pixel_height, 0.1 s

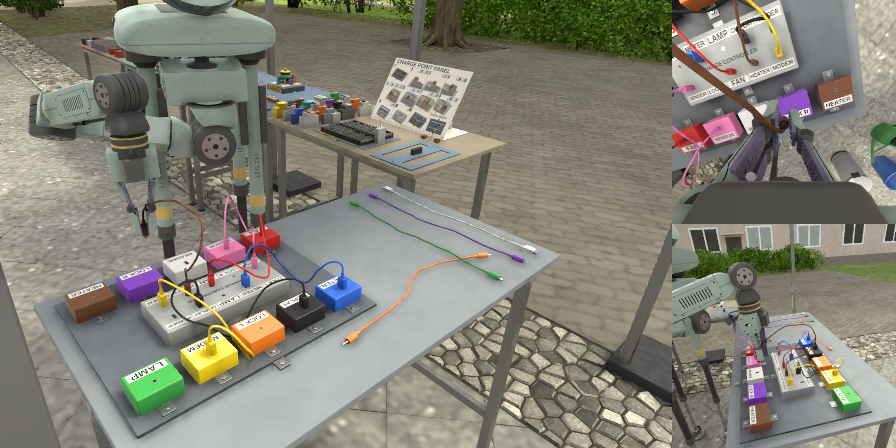R -356 451 845, 4 100 -8, -92 1 -39, 11. Base. Camera 628, 2 46 89, 100 -3 0

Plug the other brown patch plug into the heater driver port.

R110230175499522500491 B500500500
